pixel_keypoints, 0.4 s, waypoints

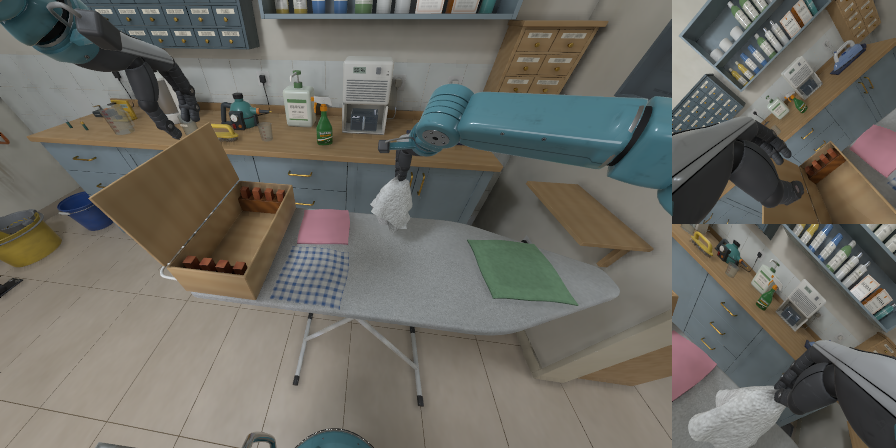R 158 -119 557, 1 63 78, 7 -77 63, 0, tips 12 45 122, 17 57 126, 4 49 123. L -256 -170 373, 3 58 82, -9 81 -57, 36, tips 15 -21 124, 21 -72 126, 4 -72 125. Base. Head 6 43. Camera 1397, 0 -73 -68

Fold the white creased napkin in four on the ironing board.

R575376568563442558562431564t506520491i503482493m501497499 L290208500337362496355332504t501499500i500500500m500500500
